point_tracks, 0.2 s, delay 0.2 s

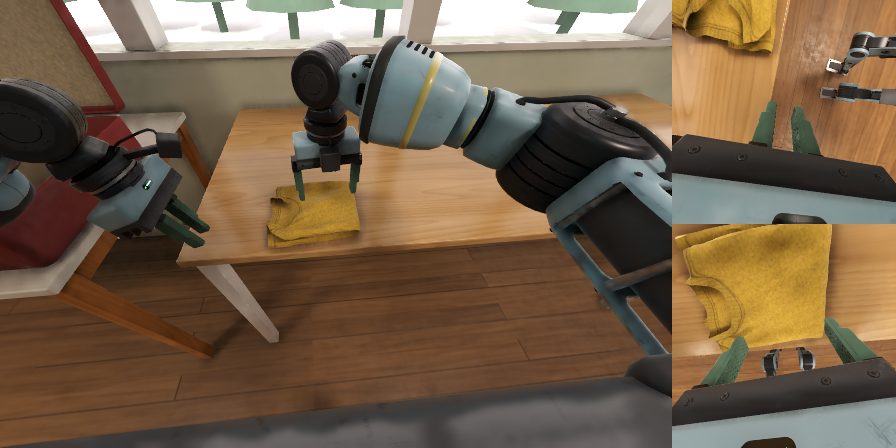R -17 -72 470, 0 65 76, 98 -16 14, 98. L -235 16 379, 34 58 74, 8 76 -64, 20. Base. Head -5 50. Camera 413, 0 -64 -77
0: (324.9, 134.5, 0.379)
1: (298.6, 192.8, 0.462)
2: (353.9, 185.0, 0.478)
10: (122.5, 181.9, 0.291)
11: (192.5, 242.5, 0.366)
12: (200.0, 223.6, 0.392)
base: (0.000, 0.000, 0.000)
head: (-0.088, 0.874)

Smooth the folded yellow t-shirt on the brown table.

0: (317.5, 142.2, 0.413)
1: (294.2, 193.5, 0.499)
2: (346.4, 188.6, 0.510)
10: (122.2, 181.7, 0.291)
11: (192.4, 242.4, 0.366)
12: (199.9, 223.5, 0.392)
